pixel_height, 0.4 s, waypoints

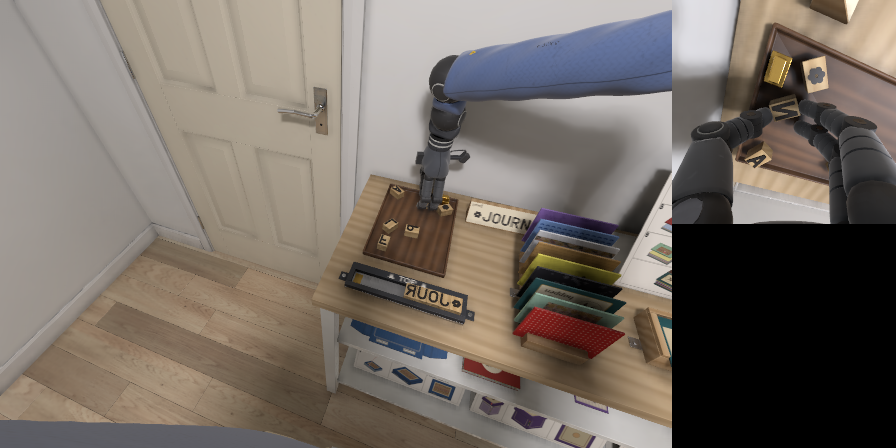R 258 632 690, 0 100 0, -6 0 -100, 30, tips 0 -26 176, 15 28 178, -15 25 178. Base. Camera 664, 0 73 68, 100 0 0

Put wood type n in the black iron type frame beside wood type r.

R425195038500500500484t500504498i500495498m500496499 B500500500
